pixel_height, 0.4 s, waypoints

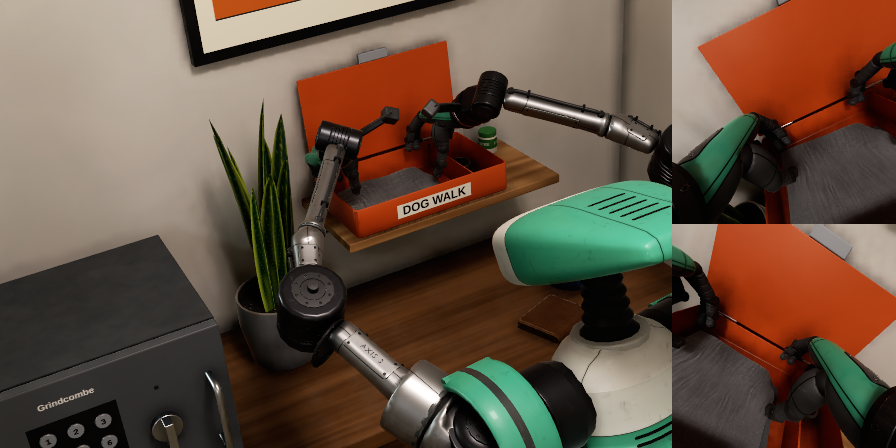R 79 786 1644, -27 95 15, -43 -25 87, 72, tips 15 3 124, 24 90 125, 6 91 125, -10 40 66, -21 39 59. L -65 787 1579, 16 93 32, 42 23 -88, 34, tips 15 -22 124, 24 -71 125, 6 -71 126, -10 -40 66, -21 -39 60. Base. Camera 1075, -5 48 87, 99 11 0

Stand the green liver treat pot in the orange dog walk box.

R434138324499512500501t500500500i500499500m500500500r500500500l500500500 L355158342504496511501t500501500i500500500m500499499r500500500l500499499 B500500500
